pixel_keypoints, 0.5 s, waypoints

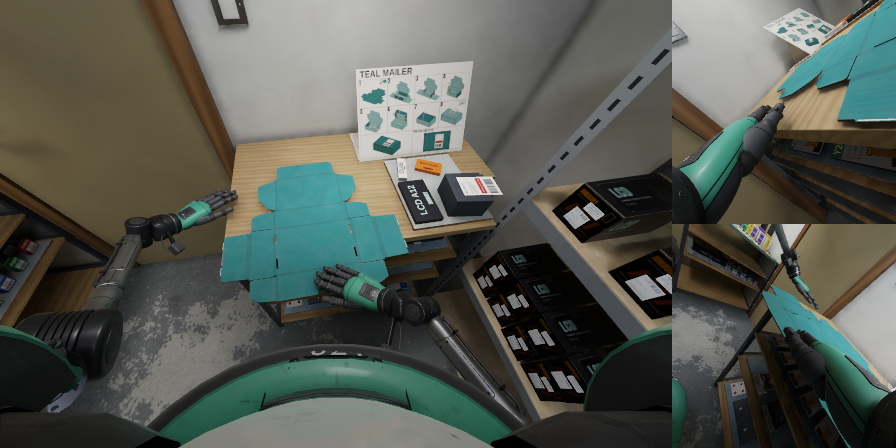R 29 208 623, -23 45 86, -82 -57 8, 29, tips 55 104 74, 27 143 97, 4 152 104, -17 145 98, -40 121 88. L -381 -5 771, 23 27 93, -52 84 -12, 30, tips 56 -104 74, 27 -143 96, 4 -153 102, -18 -145 98, -39 -121 87. Base. Head 0 53. Camera 1410, 0 -58 -81

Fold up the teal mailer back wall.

R522606554515624545503611544t500500500i500500500m500503496r499500500l500502497 L363475517387503515395484515t500500500i500499500m500501500r500501501l499498498 B500500500 E501500
